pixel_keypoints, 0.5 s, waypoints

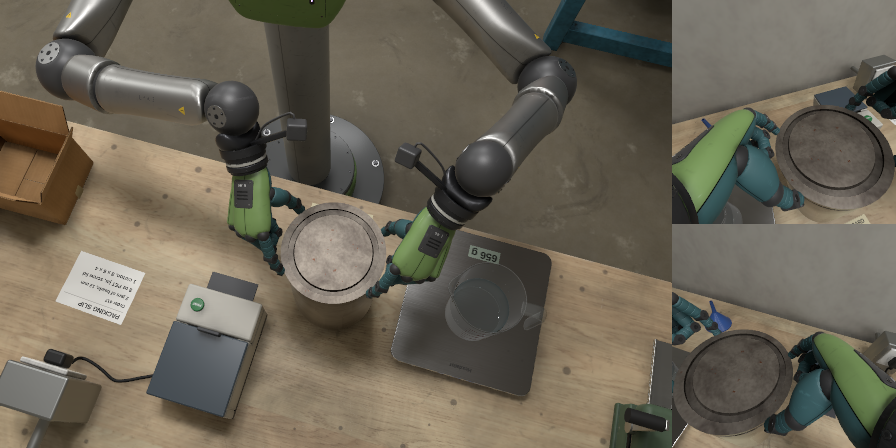R -68 23 915, 46 43 77, -29 90 -33, 60, tips 9 -4 123, 11 99 124, 6 44 73, -10 41 64, -22 39 59. L 62 55 904, -48 20 86, 24 -91 34, 59, tips 10 3 123, 11 -98 124, 6 -44 73, -10 -41 65, -22 -40 58. Camera 2033, 0 -34 -94

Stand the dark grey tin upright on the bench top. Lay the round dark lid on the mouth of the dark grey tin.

R415472516466495511454552517t506504501i504494502m500500500r500500499l500500500 L581536518539524513530581519t505496501i504508502m500500500r500500500l500500500
